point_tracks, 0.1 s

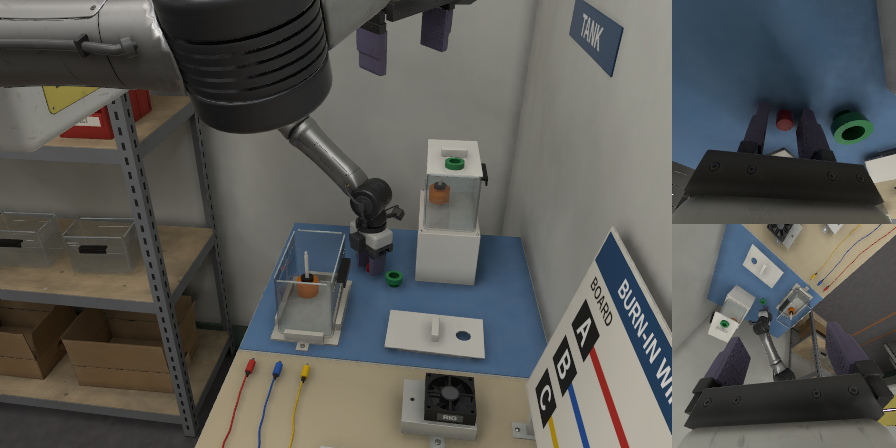R 83 -212 667, 3 78 63, -77 42 -48, 94. L 81 94 1286, 2 86 50, 59 40 -71, 37. Camera 750, -2 -86 -51
0: (408.8, -60.5, 0.591)
1: (435.8, 36.2, 0.694)
2: (368.6, 61.5, 0.640)
10: (370.0, 218.6, 1.225)
11: (377.2, 268.6, 1.266)
12: (361.9, 257.8, 1.305)

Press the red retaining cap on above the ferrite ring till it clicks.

0: (408.9, -60.6, 0.591)
1: (435.8, 36.2, 0.694)
2: (368.7, 61.4, 0.640)
10: (369.7, 219.5, 1.227)
11: (373.5, 267.0, 1.276)
12: (365.0, 260.9, 1.298)
